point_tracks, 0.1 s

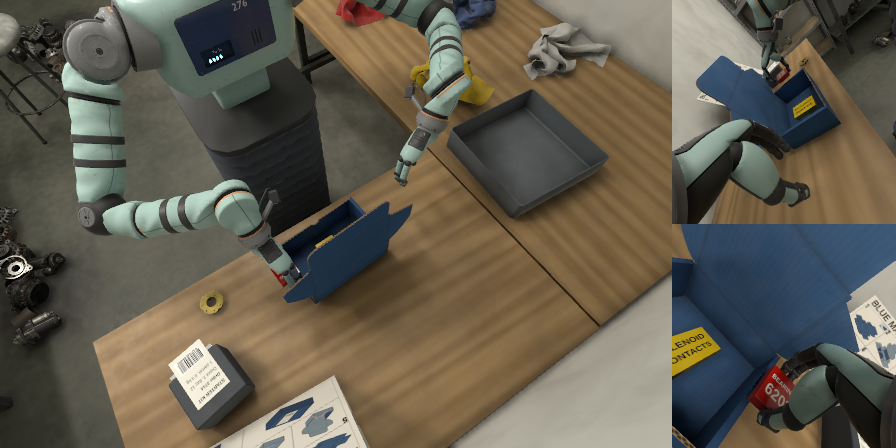R -107 102 818, 6 45 89, 62 68 -39, 44, tips 13 9 104, 18 65 105, 4 66 105. L 164 -122 859, 7 46 89, 56 -75 35, 44, tips 13 -11 105, 18 -68 105, 3 -68 105. Base. Camera 1710, -6 -45 -89
0: (274.3, 248.5, 0.711)
1: (277.5, 259.4, 0.830)
2: (294.1, 280.8, 0.805)
3: (0.013, 0.009, 0.104)
4: (0.018, 0.065, 0.105)
5: (0.004, 0.066, 0.105)
10: (412.9, 134.3, 0.753)
11: (413.6, 159.8, 0.870)
12: (399.8, 179.4, 0.848)
13: (0.013, -0.011, 0.105)
14: (0.018, -0.068, 0.105)
15: (0.003, -0.068, 0.105)
base: (0.000, 0.000, 0.000)

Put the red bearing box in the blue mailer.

0: (293.8, 233.8, 0.723)
1: (296.2, 249.0, 0.840)
2: (308.9, 264.9, 0.821)
3: (0.014, 0.021, 0.103)
4: (0.018, 0.057, 0.104)
5: (0.004, 0.062, 0.104)
10: (413.0, 134.2, 0.753)
11: (413.8, 159.7, 0.870)
12: (399.9, 179.4, 0.848)
13: (0.013, -0.012, 0.105)
15: (0.003, -0.067, 0.105)
